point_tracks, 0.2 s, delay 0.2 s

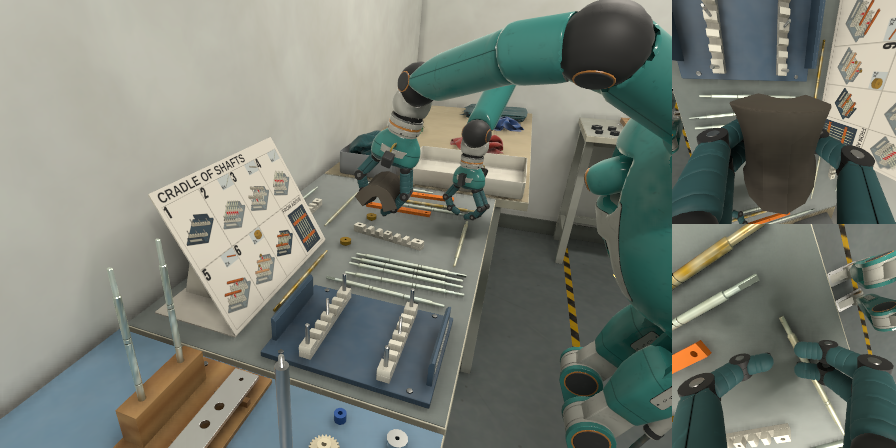R 356 -21 1248, -4 91 40, 70 32 -64, 20, tips 0 -19 130, 12 18 130, -12 18 130. L 82 -43 867, -25 82 51, -89 -41 21, 27, tips 0 23 146, 12 -21 147, -12 -20 147. Base. Camera 554, 1 -90 -43
0: (468.3, 174.8, 1.199)
1: (455.2, 213.5, 1.261)
2: (467.7, 217.9, 1.235)
3: (0.000, -0.019, 0.130)
4: (0.012, 0.018, 0.130)
5: (-0.012, 0.018, 0.130)
10: (396.6, 144.9, 0.806)
11: (365.9, 196.1, 0.872)
12: (387.5, 205.5, 0.863)
13: (0.000, 0.023, 0.146)
14: (0.012, -0.021, 0.147)
15: (-0.012, -0.020, 0.147)
base: (0.000, 0.000, 0.000)

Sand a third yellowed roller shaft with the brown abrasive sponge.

0: (465.6, 161.2, 1.269)
1: (456.6, 199.2, 1.328)
2: (461.1, 203.3, 1.291)
5: (-0.012, 0.019, 0.131)
10: (396.6, 144.9, 0.806)
11: (366.8, 196.5, 0.872)
12: (386.8, 205.2, 0.863)
13: (0.000, 0.021, 0.145)
14: (0.012, -0.019, 0.147)
15: (-0.012, -0.018, 0.146)
